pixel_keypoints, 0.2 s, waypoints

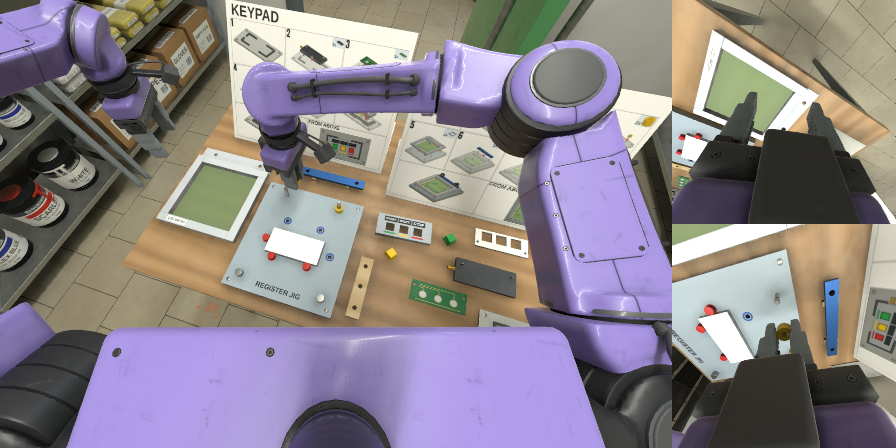R -90 -98 571, 1 44 90, 35 -85 41, 19. L -375 -186 573, 0 44 90, -8 -90 43, 68. Base. Head 0 64. Camera 1447, 0 -44 -90

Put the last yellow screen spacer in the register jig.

R435380544446442543449432529 L287297500 B500500500 E500500
